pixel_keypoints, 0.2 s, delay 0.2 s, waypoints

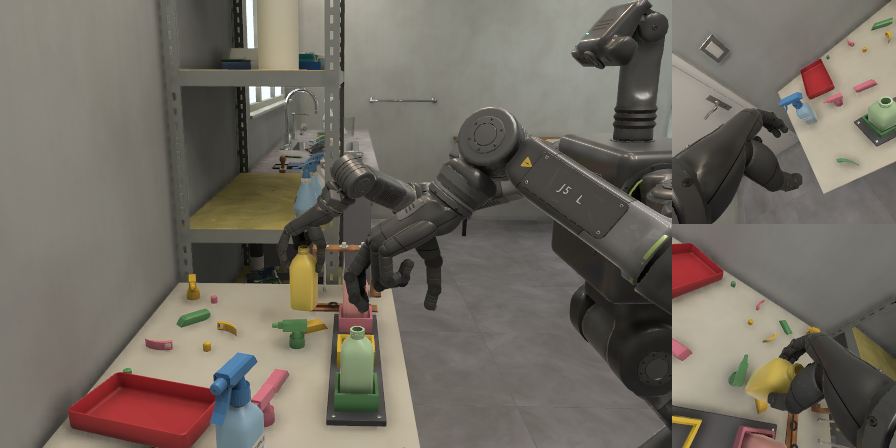R -72 89 1189, 0 97 26, -98 -6 20, 49, tips 15 12 125, 23 76 125, 6 76 125, -10 42 56, -22 41 51. L 76 94 695, 0 96 27, 100 1 -2, 68, tips 15 -5 124, 24 -88 125, 6 -89 125, -10 -40 66, -22 -39 59. Base. Camera 564, 0 -97 -26

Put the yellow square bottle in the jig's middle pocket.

R506499420519587425492586419t501518498i499491499m500491499r500499501l501499501 L562471500596612499522610500t500500500i500500500m500500500r500500500l500500500 B500500500
